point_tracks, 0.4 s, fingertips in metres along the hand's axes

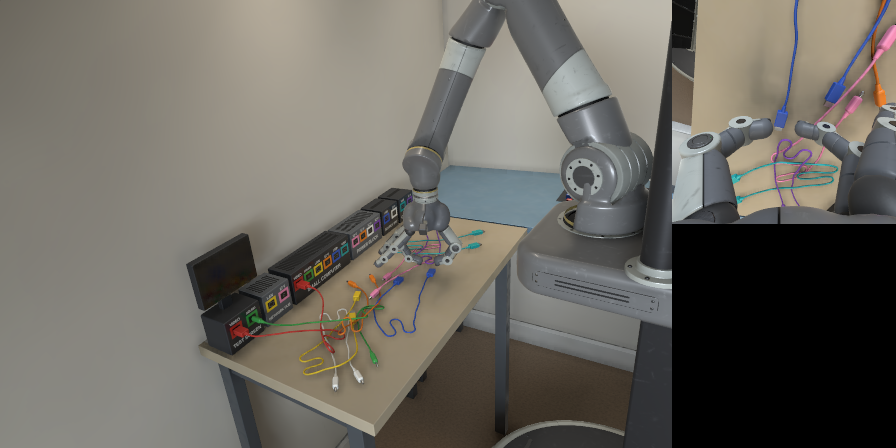R 235 99 1244, 11 91 40, -95 -2 31, 26, tips 0 -26 158, 30 123 159, 0 24 160, -30 125 157. Base. Camera 653, -13 -91 -40
0: (425.6, 219.0, 1.196)
1: (436.7, 262.4, 1.237)
2: (418.3, 261.6, 1.251)
3 thumb: (0.000, -0.026, 0.158)
4 index: (0.030, 0.123, 0.159)
5 middle: (0.000, 0.024, 0.160)
6 ring: (-0.030, 0.125, 0.157)
base: (0.000, 0.000, 0.000)

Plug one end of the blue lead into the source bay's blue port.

0: (426.2, 219.9, 1.197)
1: (437.2, 263.3, 1.238)
2: (418.7, 262.4, 1.252)
3 thumb: (0.000, -0.025, 0.158)
4 index: (0.030, 0.126, 0.156)
